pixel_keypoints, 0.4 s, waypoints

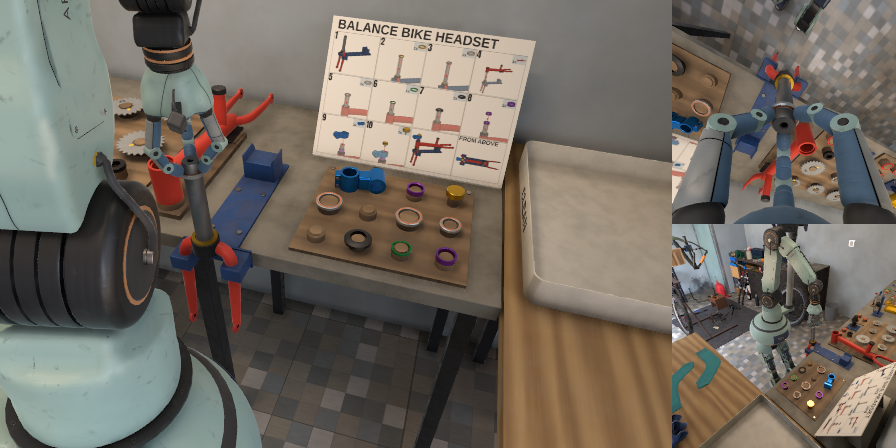R -215 -92 710, -4 74 67, -96 -20 17, 26, tips 0 -20 146, 19 10 146, -19 10 146. Base. Camera 598, 4 -75 -66

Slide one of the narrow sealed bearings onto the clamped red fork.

R343322530367433528348427524t500507498i491495496m511494496
